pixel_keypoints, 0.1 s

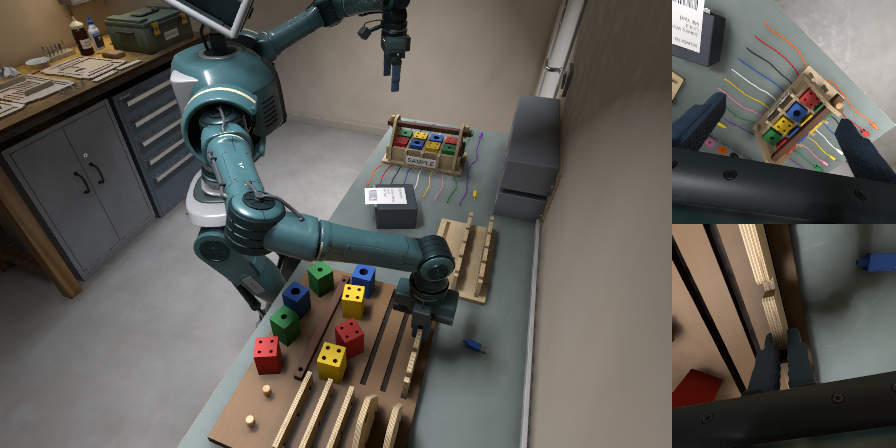R 170 217 817, 3 77 64, 93 21 -30, 9. L 157 -414 1154, 3 76 65, -8 -64 76, 110. Base. Camera 1599, -3 -76 -65

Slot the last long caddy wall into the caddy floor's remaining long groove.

R591578501580636499590641502 L556216500 B500500500
